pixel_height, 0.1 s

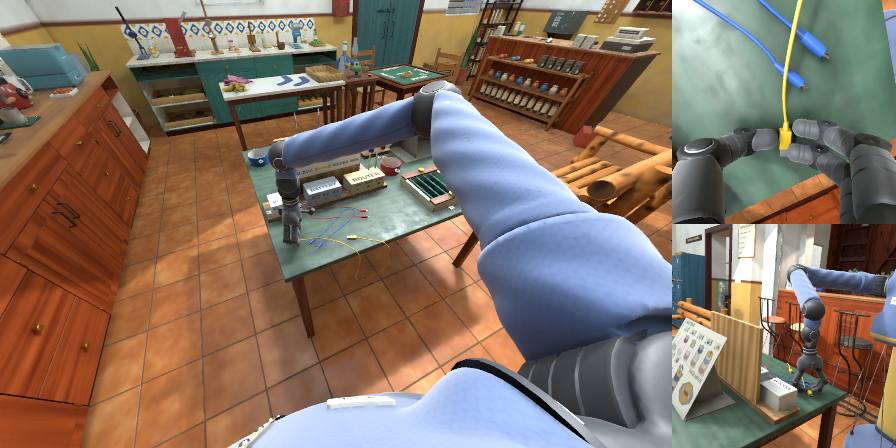R -166 702 598, -2 100 -9, -9 -9 -99, 13, tips 0 -19 159, 15 19 161, -15 14 157. Base. Camera 713, 0 72 69, 100 0 0

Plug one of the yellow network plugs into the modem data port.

R295239003507500499502t500500500i500498499m500506505 B500500500
